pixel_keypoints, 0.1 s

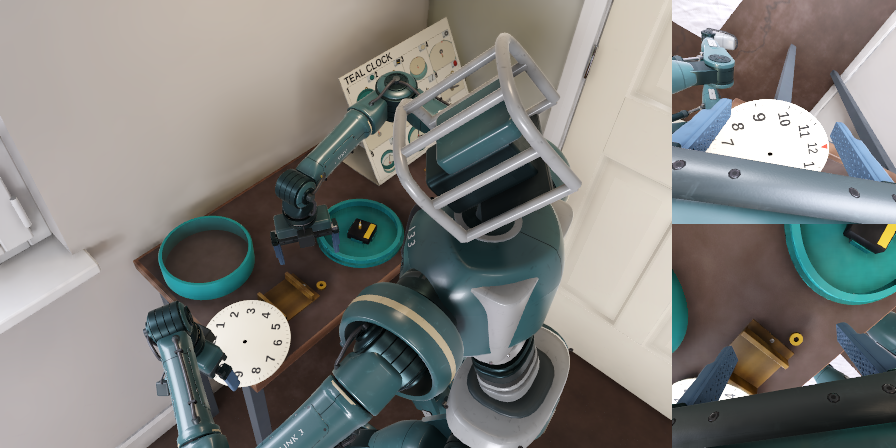R -59 61 1311, 9 62 78, 97 -22 6, 110. L -244 282 1163, 14 57 81, -86 -33 38, 110. Base. Camera 1093, -1 -68 -74

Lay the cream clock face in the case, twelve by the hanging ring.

R453502487432556494492548483 B500500500
